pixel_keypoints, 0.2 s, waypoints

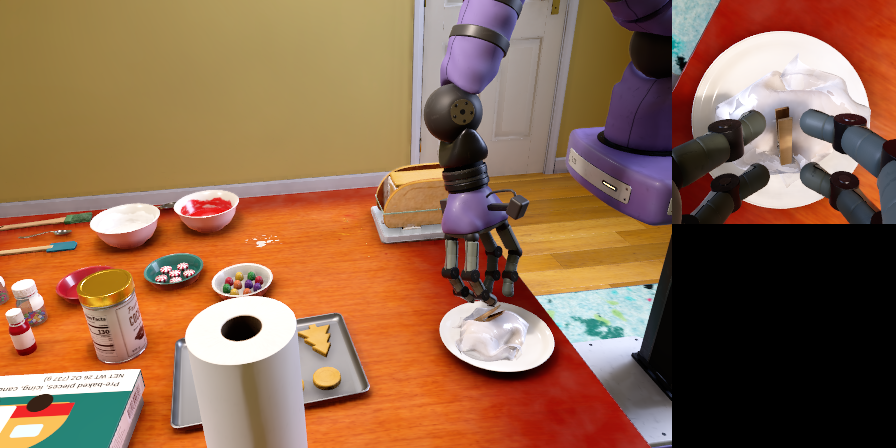R 214 93 772, 24 96 18, -80 29 -52, 19, tips 18 -18 147, 18 17 146, -18 17 146, -18 -17 146. Camera 527, -4 -89 -46

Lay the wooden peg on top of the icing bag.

R633498515658610515639627513t500500500i500501500m500501500r500499500
